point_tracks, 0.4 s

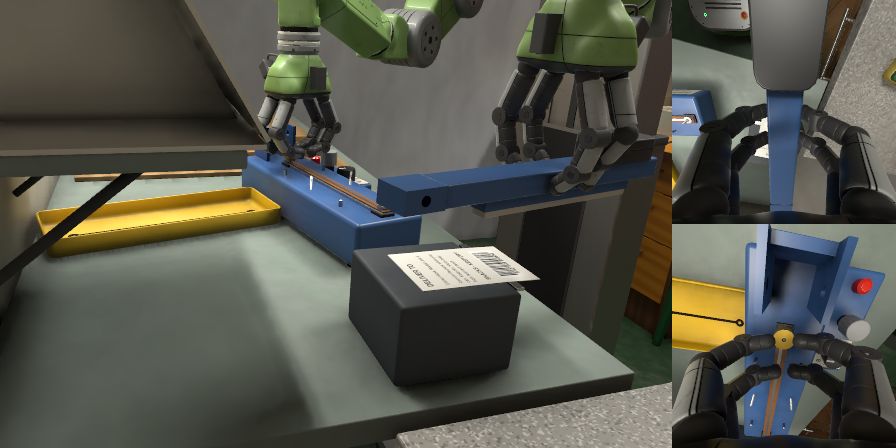R -56 -98 872, -3 95 32, 75 -19 64, 16, tips 19 -16 130, 18 17 130, -18 11 129, -18 -11 129. L 197 -48 535, -5 94 35, 52 32 -79, 29, tips 18 22 146, 18 -23 146, -18 -23 146, -18 22 146. Base. Camera 292, 5 -94 -35
0: (297.8, 73.8, 0.834)
1: (287.2, 158.6, 0.861)
2: (306.4, 155.7, 0.884)
3: (0.019, -0.016, 0.130)
4: (0.018, 0.017, 0.130)
5: (-0.018, 0.011, 0.129)
6: (-0.018, -0.011, 0.129)
10: (577.2, 32.0, 0.493)
11: (574.0, 177.6, 0.515)
12: (530.5, 164.0, 0.554)
13: (0.018, 0.022, 0.146)
14: (0.018, -0.023, 0.146)
15: (-0.018, -0.023, 0.146)
16: (-0.018, 0.022, 0.146)
base: (0.000, 0.000, 0.000)

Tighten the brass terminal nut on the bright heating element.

0: (291.8, 74.6, 0.830)
1: (276.3, 157.6, 0.868)
2: (302.7, 158.7, 0.870)
3: (0.019, -0.018, 0.130)
4: (0.018, 0.018, 0.131)
5: (-0.018, 0.015, 0.131)
6: (-0.018, -0.014, 0.130)
10: (577.0, 30.7, 0.493)
11: (567.0, 174.4, 0.521)
12: (536.5, 164.9, 0.548)
13: (0.018, -0.011, 0.129)
14: (0.019, 0.023, 0.118)
15: (-0.017, 0.023, 0.118)
16: (-0.017, -0.024, 0.117)
